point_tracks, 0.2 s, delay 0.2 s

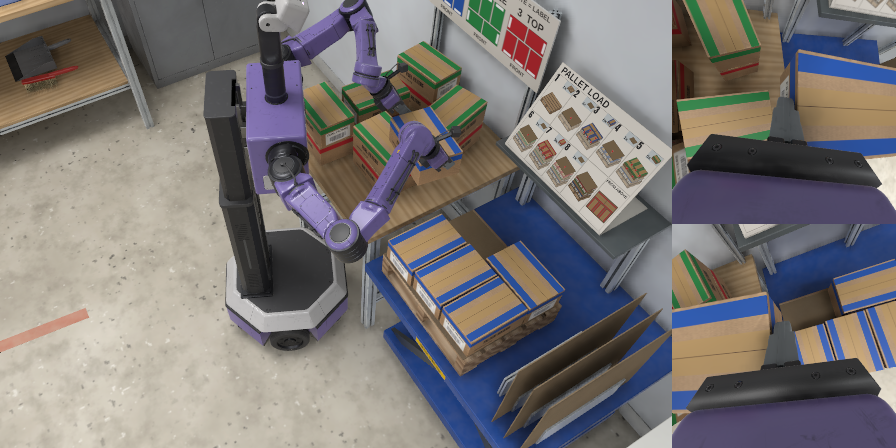R 326 -176 1801, 56 25 79, 40 76 -52, 0. L 222 -342 1930, 64 45 63, 23 66 -71, 0. Base. Camera 1705, -2 -60 -80
0: (429.1, 148.4, 1.706)
1: (445.6, 160.0, 1.806)
2: (449.0, 164.9, 1.796)
10: (383.7, 90.7, 1.855)
11: (407.3, 114.9, 1.923)
12: (405.3, 111.5, 1.938)
base: (0.000, 0.000, 0.000)

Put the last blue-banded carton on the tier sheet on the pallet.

0: (457.9, 155.7, 1.674)
1: (471.1, 164.9, 1.778)
2: (476.2, 170.9, 1.766)
10: (405.1, 100.3, 1.812)
11: (429.4, 123.6, 1.880)
12: (426.8, 120.1, 1.894)
